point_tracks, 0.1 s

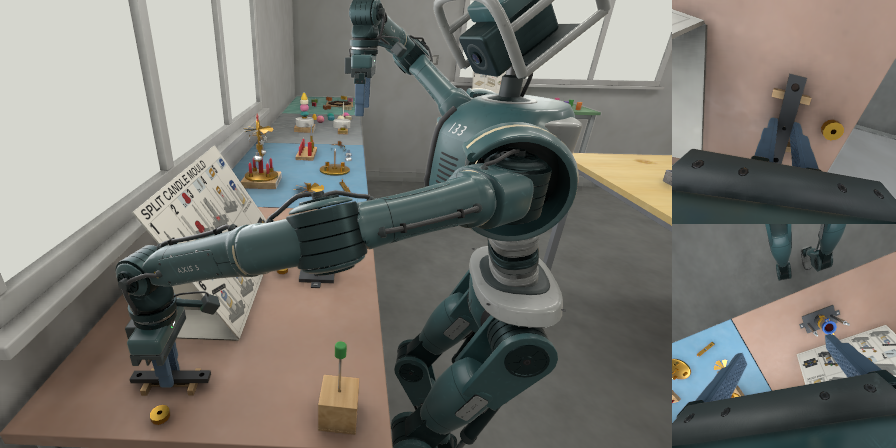R 66 -293 980, -1 90 44, -18 43 -88, 110. L -287 257 675, -1 90 43, 2 43 -90, 19. Base. Camera 558, 2 -90 -44
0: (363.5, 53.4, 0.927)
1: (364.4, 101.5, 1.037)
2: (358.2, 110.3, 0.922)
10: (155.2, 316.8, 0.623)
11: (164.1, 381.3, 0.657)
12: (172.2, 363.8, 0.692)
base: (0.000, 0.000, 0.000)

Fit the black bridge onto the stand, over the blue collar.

0: (363.6, 53.3, 0.927)
1: (364.5, 101.4, 1.037)
2: (358.3, 110.2, 0.922)
10: (154.9, 315.3, 0.621)
11: (164.8, 377.9, 0.660)
12: (171.1, 364.5, 0.687)
